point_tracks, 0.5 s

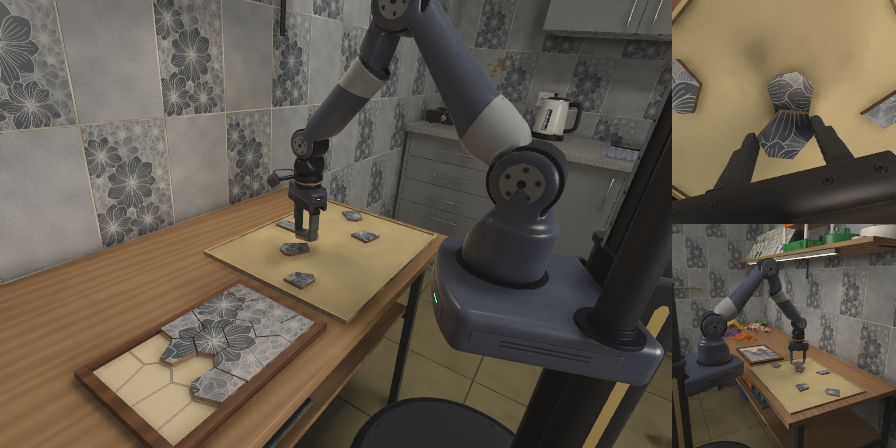R -78 17 951, -8 91 42, -55 -39 74, 61. Base. Camera 479, 8 -91 -41
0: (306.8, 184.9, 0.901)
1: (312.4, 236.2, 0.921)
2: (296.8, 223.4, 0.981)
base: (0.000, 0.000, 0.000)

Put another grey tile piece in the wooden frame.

0: (290.5, 195.1, 0.822)
1: (290.3, 251.3, 0.838)
2: (287.5, 236.2, 0.904)
